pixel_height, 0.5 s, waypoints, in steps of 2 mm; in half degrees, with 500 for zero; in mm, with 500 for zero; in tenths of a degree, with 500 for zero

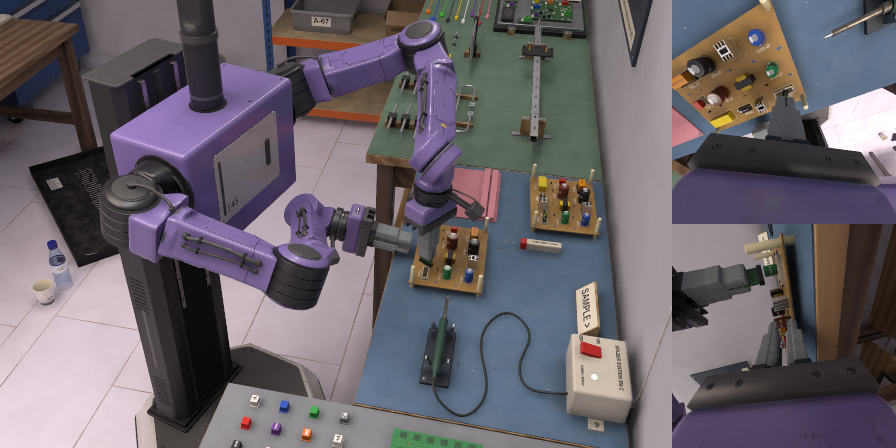R 132 915 1150, 96 16 -23, -15 99 4, 13. L 166 874 1073, 0 100 0, -74 0 -67, 1. Base. Camera 1748, -1 60 80, 100 1 0

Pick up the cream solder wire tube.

R404244413500500500500 L426250437500382500499
